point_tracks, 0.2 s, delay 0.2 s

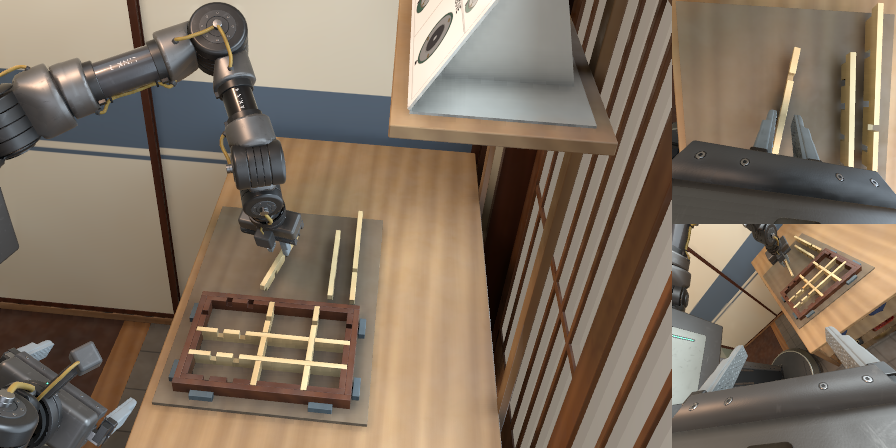R -296 183 857, 8 -4 100, 83 56 -4, 110. L -114 46 1453, 9 50 86, 95 23 -22, 22. Base. Camera 1804, 3 -78 -63
0: (32.4, 409.2, 0.738)
1: (38.2, 347.3, 0.860)
2: (128.2, 410.3, 0.855)
10: (267.9, 215.5, 1.349)
11: (287.8, 248.4, 1.448)
12: (268.1, 243.5, 1.457)
base: (0.000, 0.000, 0.000)

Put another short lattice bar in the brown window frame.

0: (32.9, 409.1, 0.738)
1: (38.5, 347.2, 0.861)
2: (128.5, 410.2, 0.855)
10: (267.9, 228.0, 1.369)
11: (287.5, 259.6, 1.467)
12: (268.1, 254.7, 1.477)
